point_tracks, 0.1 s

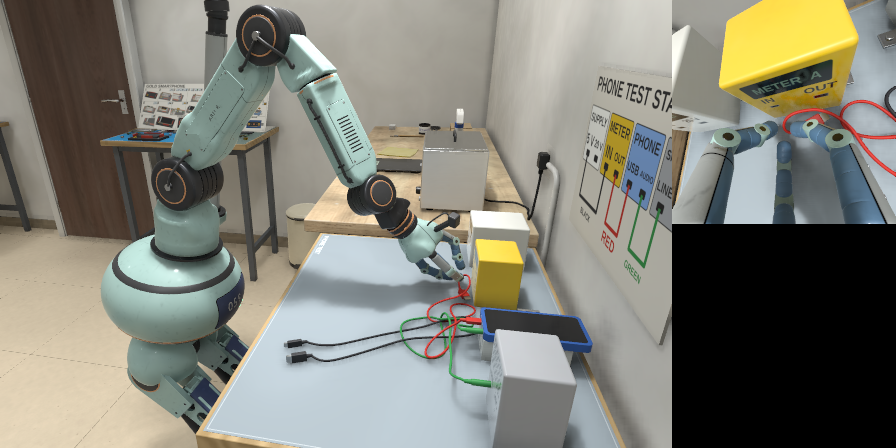R 250 100 933, 73 61 31, -55 79 -27, 18, tips 0 -17 147, 14 9 147, -15 9 147. Base. Camera 489, -2 -93 -38
0: (415.8, 235.9, 0.896)
1: (458.2, 263.1, 0.938)
2: (449.6, 277.8, 0.928)
3: (0.000, -0.017, 0.147)
4: (0.014, 0.009, 0.147)
5: (-0.015, 0.009, 0.147)
base: (0.000, 0.000, 0.000)

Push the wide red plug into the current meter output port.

0: (418.2, 239.8, 0.899)
1: (459.9, 267.4, 0.941)
2: (452.3, 280.5, 0.932)
3: (0.000, -0.014, 0.146)
4: (0.011, 0.007, 0.146)
5: (-0.012, 0.007, 0.146)
